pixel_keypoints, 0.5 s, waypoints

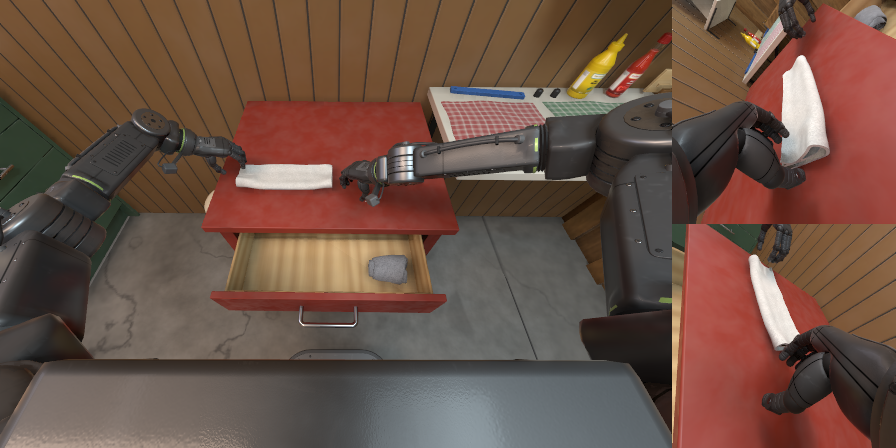R 47 -87 640, -5 44 90, -71 -64 28, 47, tips 13 10 104, 18 69 105, 3 69 105, -11 70 102, -23 71 92. L -294 -159 686, 12 38 91, -94 35 -2, 44, tips 12 -11 105, 17 -67 105, 3 -68 105, -11 -68 102, -23 -70 92. Base. Head 0 57. Camera 1347, 0 -54 -84

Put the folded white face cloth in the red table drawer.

R499371580503421584484411557t500501500i500499500m500498500r500498500l500499500 L371371500384422500408409500t500500500i500500500m500500500r500500500l500500500 B500500500 E500500
